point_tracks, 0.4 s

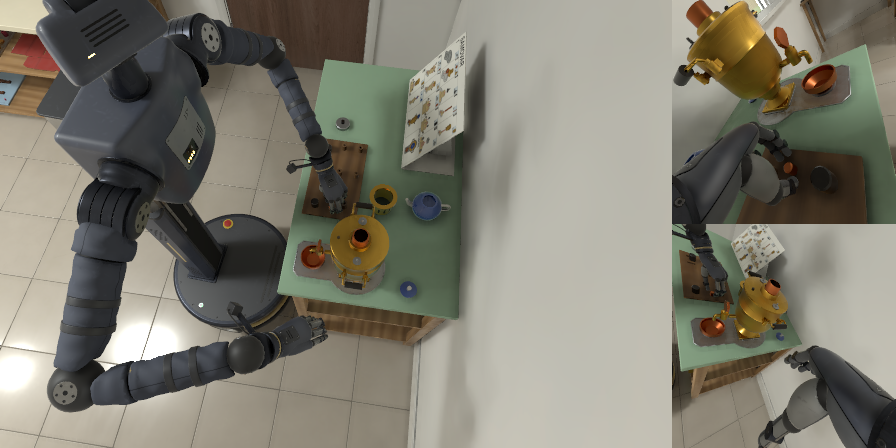R -97 271 1021, -1 40 92, 85 -48 22, 96, tips 15 -12 123, 21 106 124, 4 106 125, -13 107 122, -28 104 102. L -18 -65 1428, 3 47 88, -48 -77 43, 30, tips 15 -24 124, 24 -69 125, 6 -69 125, -10 -41 66, -22 -39 60. Base. Camera 1313, 1 -40 -92
0: (291.0, 325.3, 0.911)
1: (274.2, 346.9, 1.008)
2: (315.6, 321.5, 1.033)
3: (0.015, -0.012, 0.123)
4: (0.021, 0.106, 0.124)
5: (0.004, 0.106, 0.125)
6: (-0.013, 0.107, 0.122)
7: (-0.028, 0.104, 0.102)
10: (328.3, 184.5, 1.322)
11: (326.3, 198.6, 1.439)
12: (333.3, 209.4, 1.417)
13: (0.015, -0.024, 0.124)
14: (0.024, -0.069, 0.125)
15: (0.006, -0.069, 0.125)
16: (-0.010, -0.041, 0.066)
17: (-0.022, -0.039, 0.060)
base: (0.000, 0.000, 0.000)

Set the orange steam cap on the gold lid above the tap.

0: (290.9, 325.2, 0.911)
1: (274.1, 346.8, 1.008)
2: (315.5, 321.5, 1.033)
10: (328.4, 185.3, 1.327)
11: (326.7, 199.7, 1.442)
12: (333.1, 209.6, 1.423)
13: (0.015, -0.028, 0.124)
14: (0.024, -0.066, 0.125)
15: (0.006, -0.065, 0.125)
16: (-0.011, -0.041, 0.066)
17: (-0.021, -0.039, 0.060)
